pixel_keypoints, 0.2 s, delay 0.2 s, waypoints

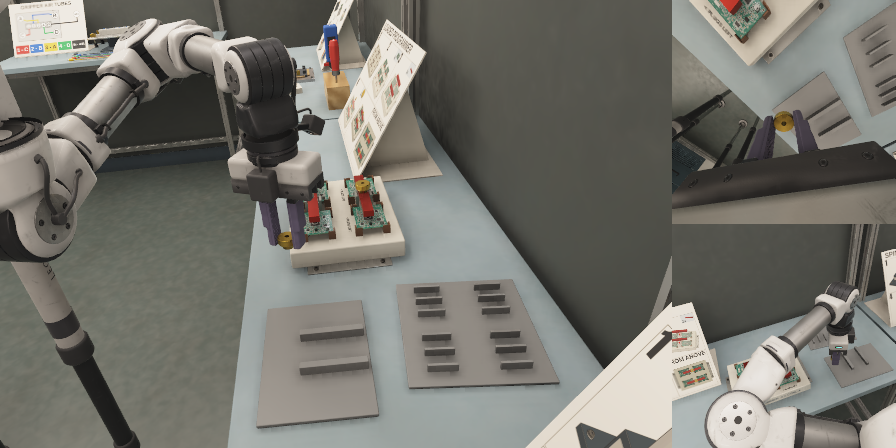R -68 17 664, 9 86 51, 92 12 -36, 26. Base. Camera 474, -8 -85 -52

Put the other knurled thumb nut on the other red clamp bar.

R450359617450474590471466627 B499500500
